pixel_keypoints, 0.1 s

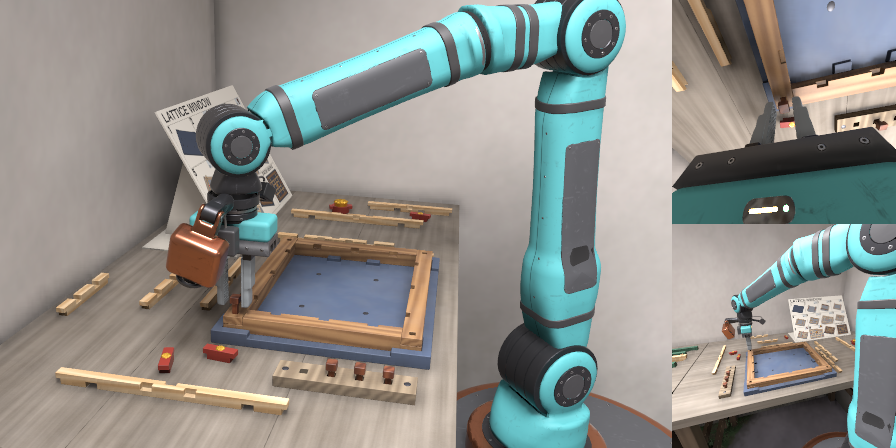R -142 100 926, -4 95 32, 98 9 -16, 24. Camera 1264, 4 -95 -32

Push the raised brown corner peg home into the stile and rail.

R398475498
